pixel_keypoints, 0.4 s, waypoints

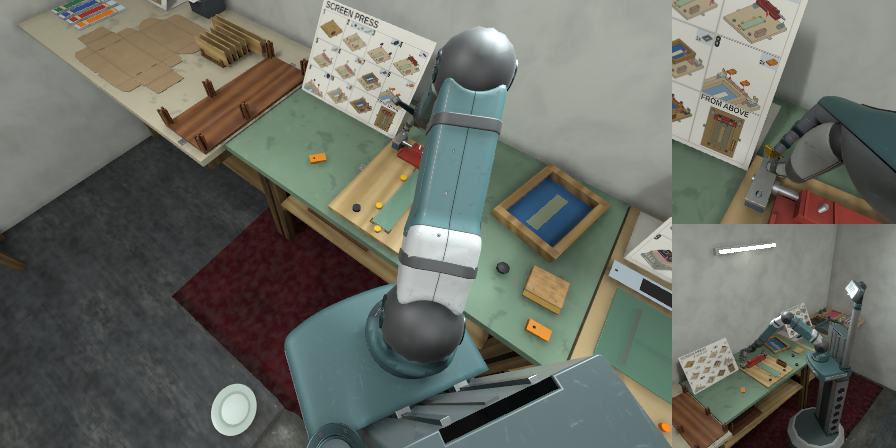R 227 -307 988, -32 20 93, 67 -65 37, 2, tips 15 33 125, 16 57 126, 6 44 68. Base. Camera 766, 0 -50 -87

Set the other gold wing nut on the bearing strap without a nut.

R592326509568358510570356506t502506498i501494498m500500500 B500500500
